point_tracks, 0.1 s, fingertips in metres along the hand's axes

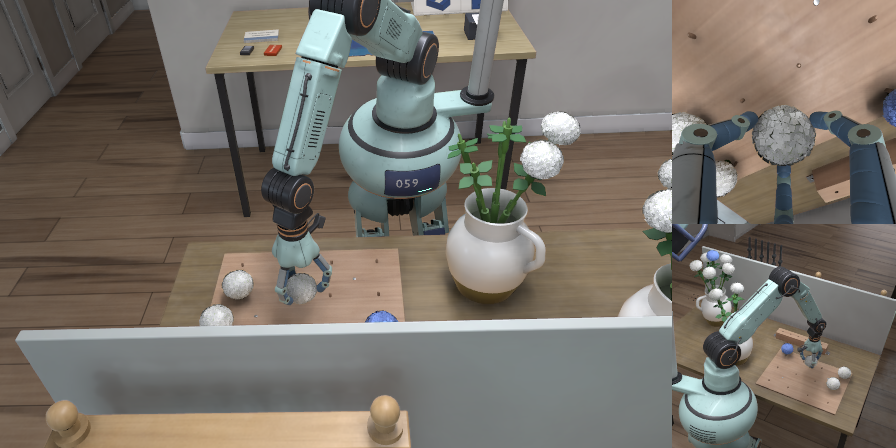R -76 133 1190, 5 78 62, 47 53 -71, 66, tips 0 -42 147, 35 20 147, -36 20 147. Base. Camera 930, -6 -78 -63
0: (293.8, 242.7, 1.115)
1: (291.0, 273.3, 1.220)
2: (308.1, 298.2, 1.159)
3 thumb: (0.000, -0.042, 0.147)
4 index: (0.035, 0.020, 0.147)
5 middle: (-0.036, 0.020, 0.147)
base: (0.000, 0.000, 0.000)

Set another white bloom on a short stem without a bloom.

0: (293.5, 241.2, 1.112)
1: (292.2, 274.0, 1.212)
2: (306.4, 294.6, 1.162)
3 thumb: (0.000, -0.036, 0.146)
4 index: (0.027, 0.016, 0.145)
5 middle: (-0.027, 0.015, 0.145)
